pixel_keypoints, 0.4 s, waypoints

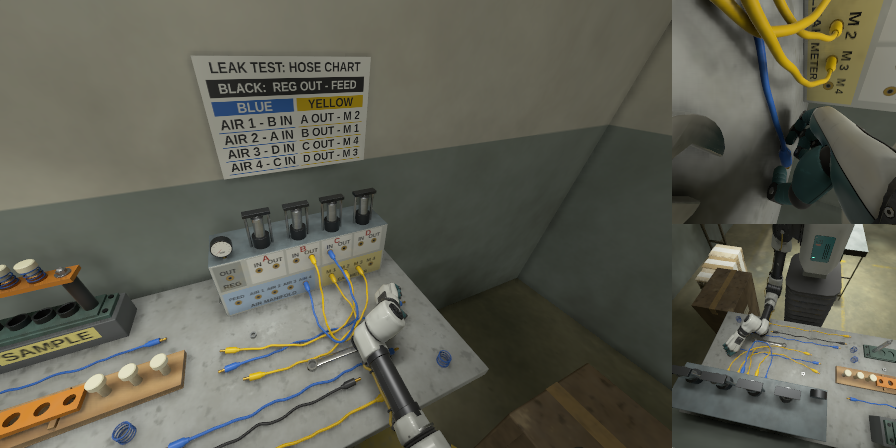R 199 260 785, 68 39 63, -40 -52 75, 18, tips 17 24 106, 17 70 108, 6 44 74, -10 41 66, -22 40 59. Base. Head -22 33. Camera 1498, 1 -83 -56

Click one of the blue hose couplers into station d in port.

R539608500563625505558615496t500505500i500493500m500500500r500500500l500500499 B500500500
